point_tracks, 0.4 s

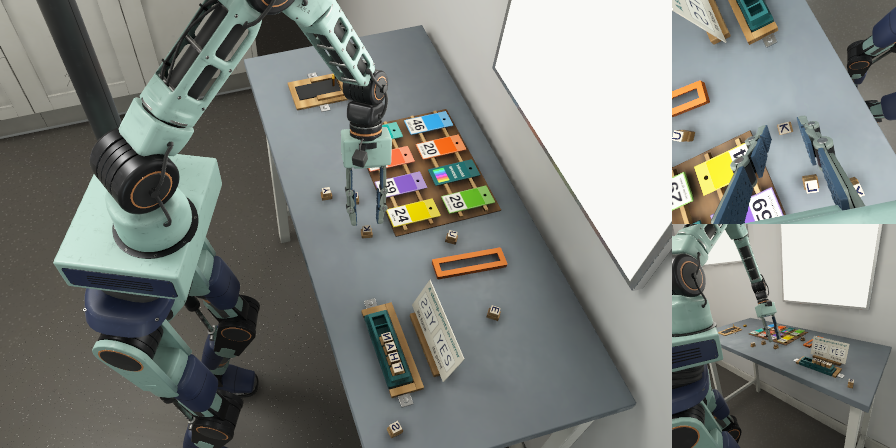R 64 -23 1405, 3 86 52, -100 7 -6, 42. Base. Camera 1199, 0 -58 -82
0: (365.1, 160.8, 1.343)
1: (380.2, 211.3, 1.407)
2: (350.9, 213.3, 1.403)
base: (0.000, 0.000, 0.000)

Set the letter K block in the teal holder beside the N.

0: (365.0, 163.0, 1.346)
1: (380.0, 213.0, 1.410)
2: (350.9, 215.1, 1.407)
